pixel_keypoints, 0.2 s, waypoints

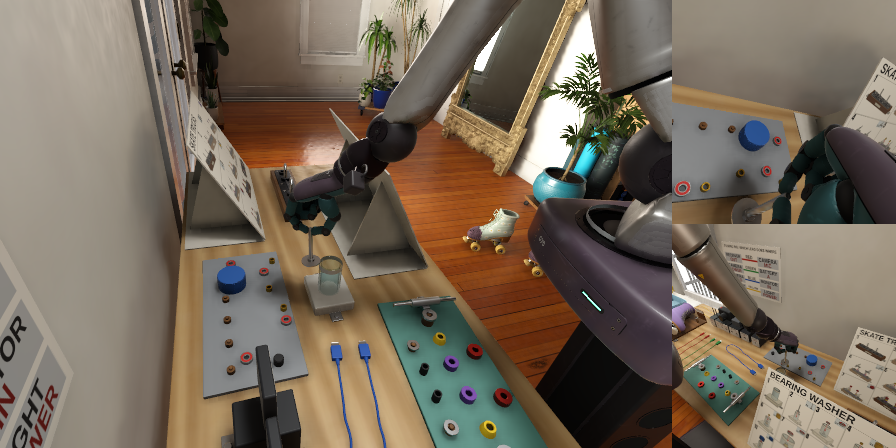R -51 18 668, -11 82 56, -95 -25 18, 0, tips 18 35 106, 19 53 108, 6 44 66, -10 40 59, -21 40 53. Base. Camera 562, 8 -83 -56

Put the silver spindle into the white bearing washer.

R500418514499506512489502513t501504498i501496497m500500498r500500499l500500499 B500500500
